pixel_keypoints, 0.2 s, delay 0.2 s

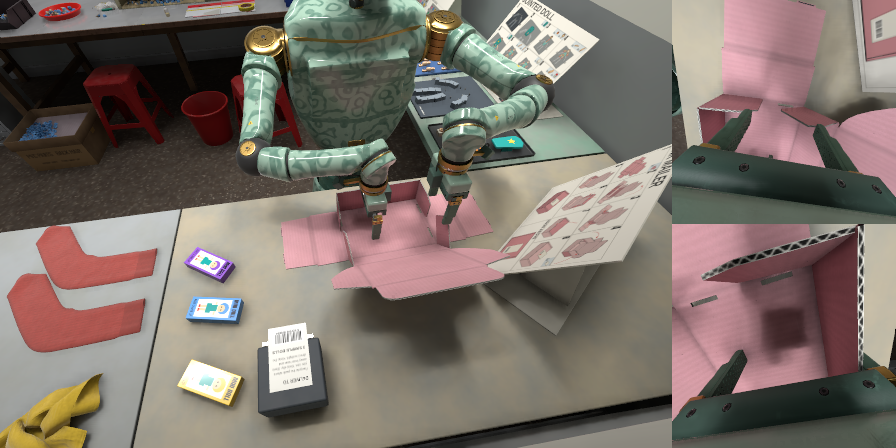R 97 -16 848, 4 62 78, -15 -77 62, 109. L 256 -47 752, 4 64 77, 14 75 -64, 86. Base. Camera 681, -3 -61 -79

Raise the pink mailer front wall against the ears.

R536451509539524510528467511 L609411537604487542591445529 B500500500
